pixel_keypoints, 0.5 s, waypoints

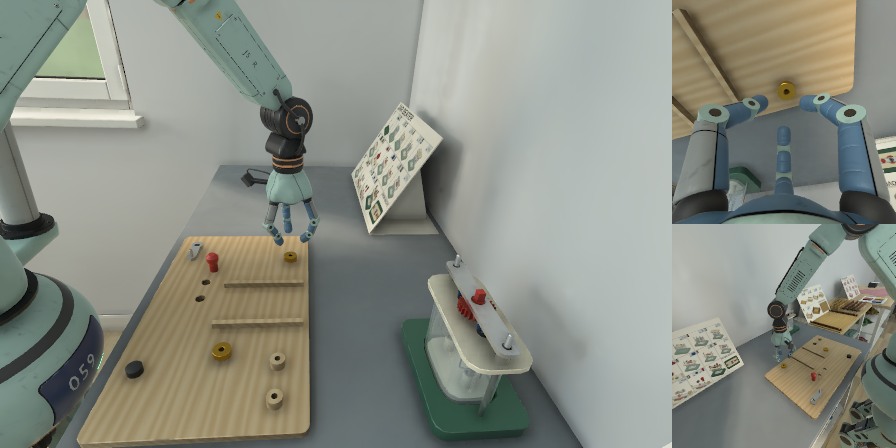R -98 21 773, -3 87 49, 69 -34 64, 42, tips 0 -29 147, 25 14 146, -25 14 147. Base. Camera 492, 4 -87 -49

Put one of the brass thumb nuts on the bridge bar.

R452473543442553539465535542t500500500i500500500m500500500 B500500500
